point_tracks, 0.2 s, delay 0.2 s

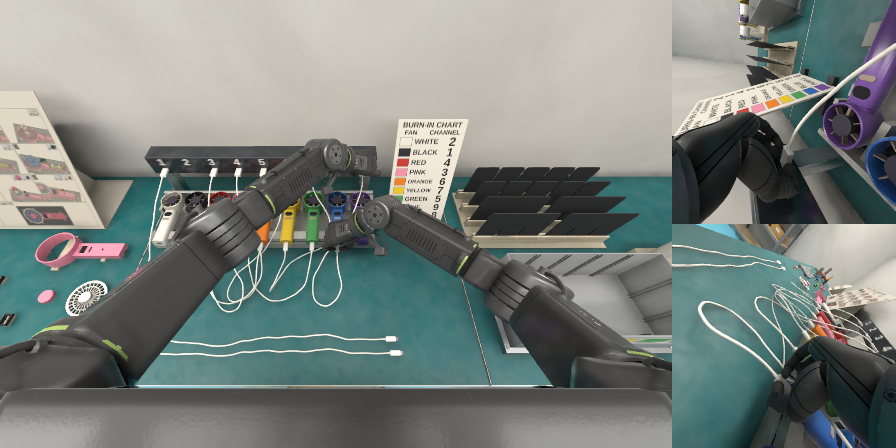R 2 68 736, -4 45 89, -100 5 -7, 2, tips 18 28 91, 16 48 92, 6 38 52, -8 36 47, -18 35 43. L 75 -148 767, 4 -8 100, -100 -7 3, 12, tips 14 -22 90, 14 -58 92, 6 -36 63, -9 -34 56, -18 -33 50. Base. Head 0 56. Camera 696, 0 -56 -83
0: (337.6, 229.1, 0.629)
1: (339.7, 247.5, 0.737)
2: (331.6, 248.0, 0.736)
3: (0.018, 0.028, 0.091)
4: (0.016, 0.048, 0.092)
5: (0.006, 0.038, 0.052)
6: (-0.008, 0.036, 0.047)
7: (-0.018, 0.035, 0.043)
10: (364.5, 165.6, 0.648)
11: (355.7, 170.7, 0.768)
12: (367.1, 171.5, 0.767)
13: (0.014, -0.022, 0.090)
14: (0.014, -0.058, 0.092)
15: (0.006, -0.036, 0.063)
16: (-0.009, -0.034, 0.056)
17: (-0.018, -0.033, 0.050)
base: (0.000, 0.000, 0.000)
head: (0.000, 0.976)

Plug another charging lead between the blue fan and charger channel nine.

0: (336.0, 226.0, 0.634)
1: (339.4, 244.2, 0.742)
2: (332.1, 245.1, 0.741)
3: (0.018, 0.050, 0.076)
4: (0.020, 0.028, 0.076)
10: (364.4, 165.4, 0.649)
11: (355.6, 170.6, 0.769)
12: (367.0, 171.4, 0.768)
14: (0.015, -0.058, 0.092)
16: (-0.009, -0.034, 0.055)
